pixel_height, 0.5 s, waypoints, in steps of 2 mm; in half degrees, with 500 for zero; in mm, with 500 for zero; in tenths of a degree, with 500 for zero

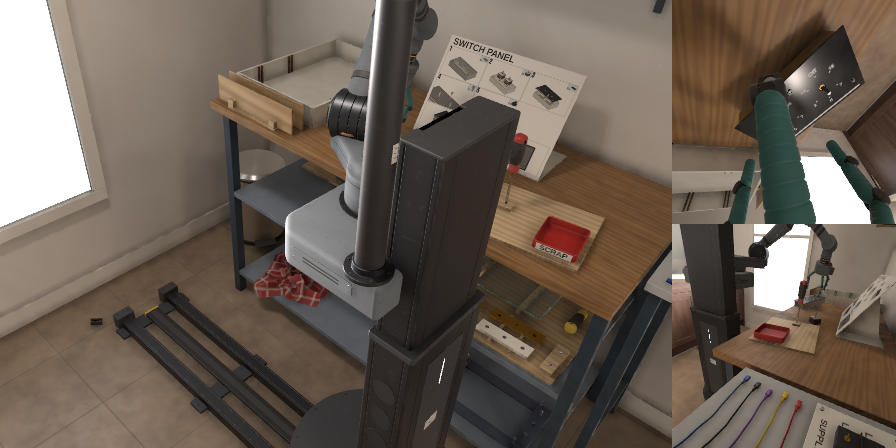R 137 777 1532, -32 94 9, 24 17 -95, 128. Base. Camera 1745, 3 60 80, 100 -5 0

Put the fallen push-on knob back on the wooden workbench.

R363133458500500498500 B500500500
